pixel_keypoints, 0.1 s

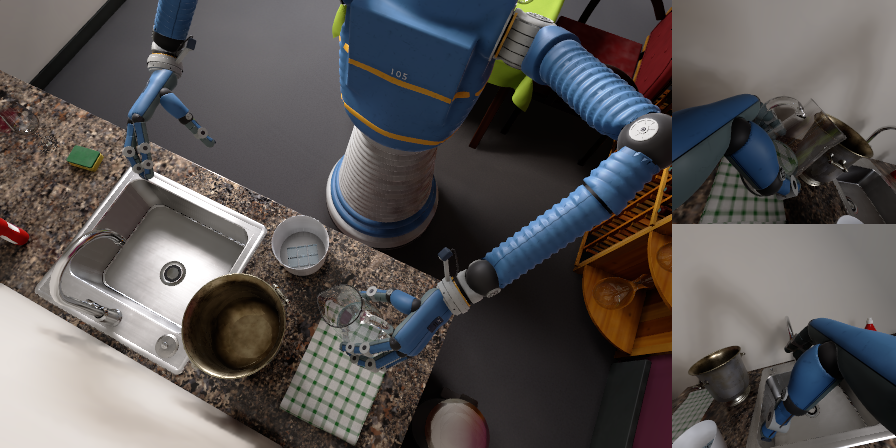R -421 -184 1160, 40 85 34, -73 52 -44, 154, tips 26 -17 196, 37 167 199, 7 168 200, -22 168 194. L 56 236 1066, -82 1 58, 28 -87 41, 108, tips 25 -13 198, 37 -146 202, 5 -148 200, -23 -146 193. Camera 2220, 1 -37 -93

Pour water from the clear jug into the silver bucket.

R318333500370375500312418500 L540662434506624452493694451t502476498i500504500m502512499r500503500
